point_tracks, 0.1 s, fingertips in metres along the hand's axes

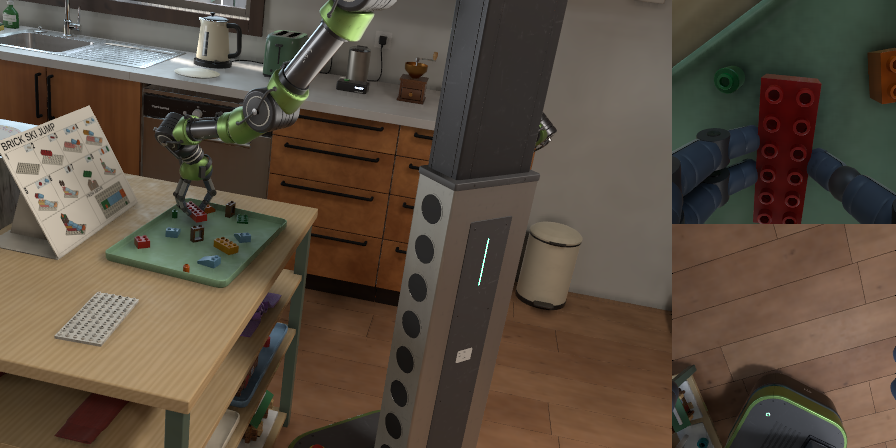R 522 -101 2305, -9 90 44, 92 24 -32, 126, tips 0 -75 146, 12 74 147, -12 74 147. L -391 -44 2031, -12 92 38, 81 -13 57, 25, tips 0 21 144, 12 -21 146, -12 -21 146. Base. Camera 814, 12 -92 -38
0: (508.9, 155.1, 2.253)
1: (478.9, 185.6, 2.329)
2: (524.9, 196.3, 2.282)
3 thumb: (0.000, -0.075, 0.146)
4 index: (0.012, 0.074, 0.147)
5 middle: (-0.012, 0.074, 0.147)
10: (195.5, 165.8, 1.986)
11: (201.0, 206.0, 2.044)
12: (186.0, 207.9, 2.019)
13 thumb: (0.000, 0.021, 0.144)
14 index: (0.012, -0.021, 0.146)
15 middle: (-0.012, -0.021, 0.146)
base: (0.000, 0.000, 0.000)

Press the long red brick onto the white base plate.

0: (509.1, 155.2, 2.253)
1: (479.0, 185.6, 2.329)
2: (525.0, 196.4, 2.282)
10: (195.7, 154.1, 1.936)
11: (195.6, 194.2, 1.999)
12: (185.9, 195.7, 1.979)
13 thumb: (0.000, -0.007, 0.131)
14 index: (0.012, 0.003, 0.136)
15 middle: (-0.012, 0.004, 0.136)
